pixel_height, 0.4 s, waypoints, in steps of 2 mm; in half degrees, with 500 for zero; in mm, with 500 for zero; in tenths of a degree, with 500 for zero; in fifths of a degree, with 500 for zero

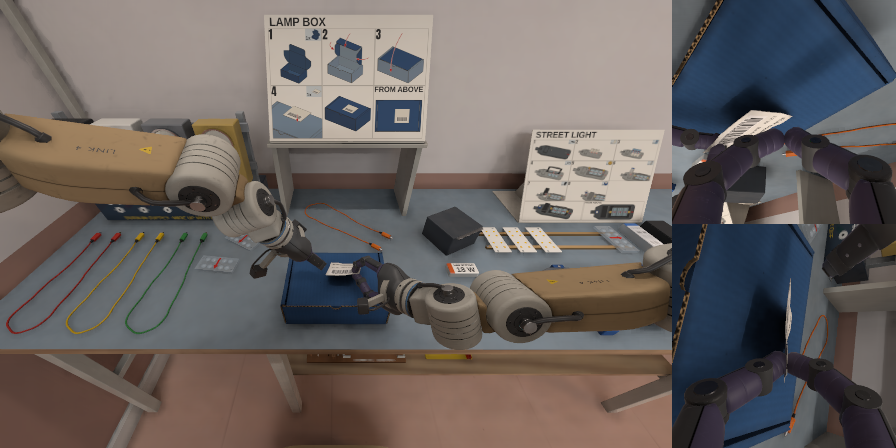R 47 449 342, -50 52 70, -11 -83 54, 0, tips 0 -4 145, 0 7 146. L -44 422 361, 36 87 35, -70 0 71, 0, tips 0 8 145, 0 -7 145. Base. Head 0 41. Camera 1368, 0 66 75, 100 0 0

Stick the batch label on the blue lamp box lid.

R356275454459500491501t500516492i500477487 L315258473500501500504t500502501i500497501 B500501500
